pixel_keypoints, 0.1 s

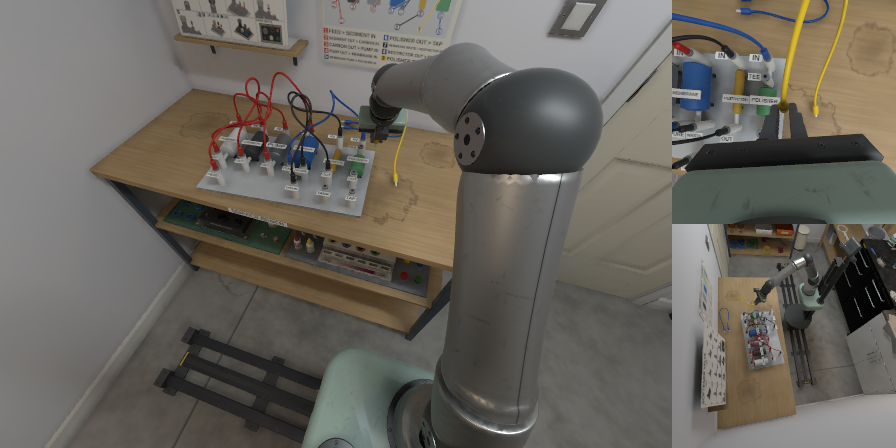R 116 -243 742, 3 14 99, 100 5 -4, 14. Base. Camera 1421, 0 -59 -80

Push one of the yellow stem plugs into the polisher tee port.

R536332546529360540536361540
